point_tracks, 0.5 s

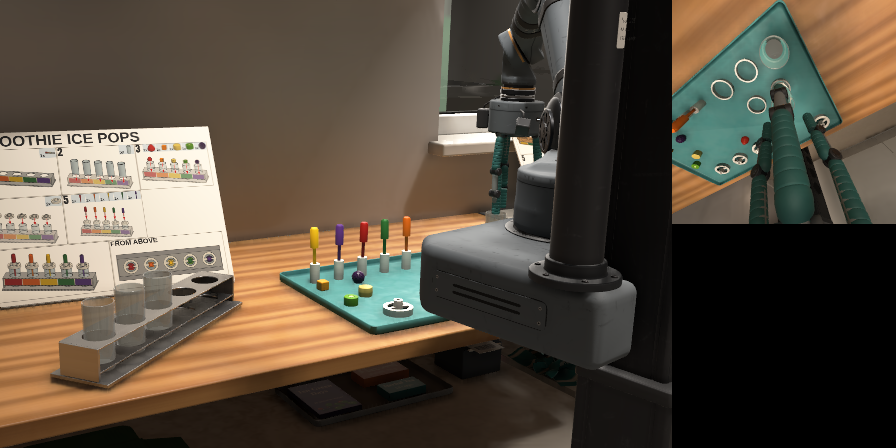R 332 -36 1580, -3 97 22, 78 -12 62, 62. Base. Camera 445, 2 -97 -23
0: (513.2, 141.4, 1.553)
1: (494.4, 206.2, 1.555)
2: (522.2, 201.7, 1.605)
base: (0.000, 0.000, 0.000)

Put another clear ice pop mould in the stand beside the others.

0: (511.2, 162.3, 1.561)
1: (492.6, 226.8, 1.563)
2: (520.3, 221.6, 1.613)
